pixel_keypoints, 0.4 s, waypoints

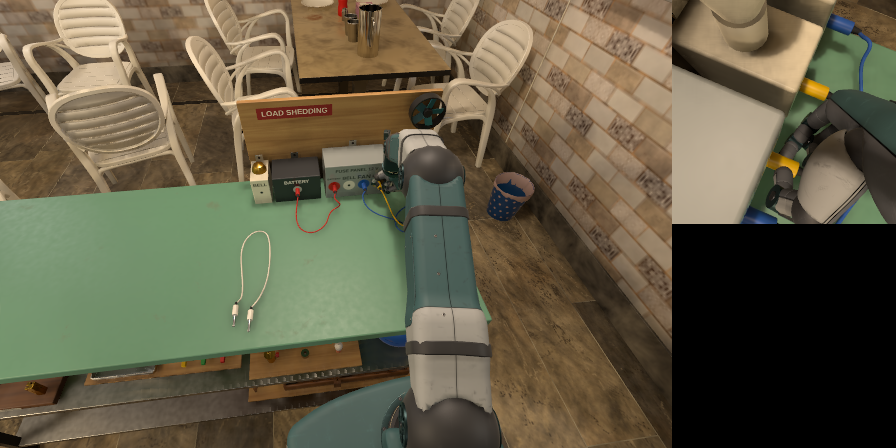R 134 -119 1078, -58 24 77, 79 36 49, 0, tips 14 35 105, 18 57 108, 7 45 62. Base. Head -15 49. Camera 769, 0 -66 -75

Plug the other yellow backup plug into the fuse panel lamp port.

R567424501536441499543447503t500498500i500502500m500500501 B500500500
